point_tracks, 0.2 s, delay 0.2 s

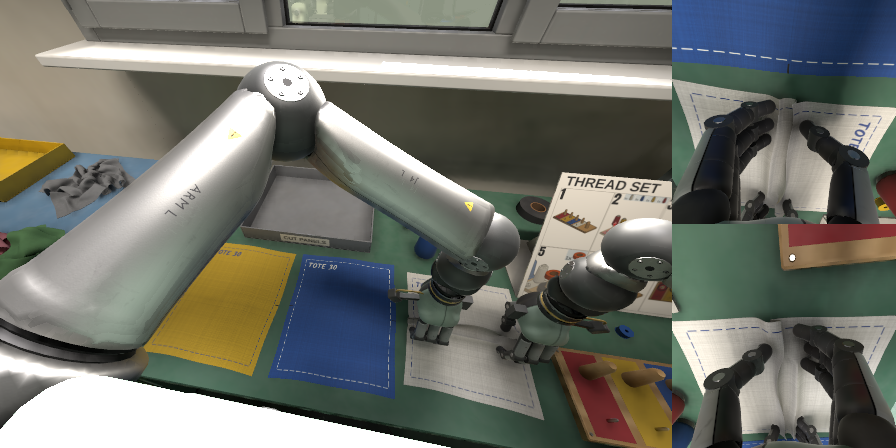R 371 241 526, 0 67 74, -16 73 -66, 36, tips 0 -23 146, 23 19 147, 0 31 147, -23 27 147. L 195 218 547, 1 67 74, 16 -73 66, 29, tips 0 27 145, 23 -19 147, 0 -19 147, -23 -22 147. Base. Camera 1372, 0 -66 -75
0: (544.8, 313.8, 0.437)
1: (505.4, 323.0, 0.544)
2: (513.5, 350.3, 0.507)
3: (0.000, -0.023, 0.146)
4: (0.023, 0.019, 0.147)
5: (0.000, 0.031, 0.147)
6: (-0.023, 0.027, 0.147)
10: (439.4, 296.8, 0.458)
11: (422.0, 310.4, 0.563)
12: (423.7, 332.4, 0.531)
13: (0.000, 0.027, 0.145)
14: (0.023, -0.019, 0.147)
15: (0.000, -0.019, 0.147)
16: (-0.023, -0.022, 0.147)
base: (0.000, 0.000, 0.000)

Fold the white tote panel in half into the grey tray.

0: (543.8, 313.8, 0.439)
1: (505.3, 325.0, 0.544)
2: (512.3, 348.3, 0.512)
3: (0.000, -0.014, 0.145)
4: (0.023, 0.017, 0.147)
6: (-0.023, 0.026, 0.147)
10: (439.0, 296.8, 0.461)
11: (421.7, 312.2, 0.563)
12: (423.0, 329.8, 0.537)
13: (0.000, 0.019, 0.145)
14: (0.023, -0.010, 0.147)
15: (0.000, -0.017, 0.146)
16: (-0.023, -0.021, 0.147)
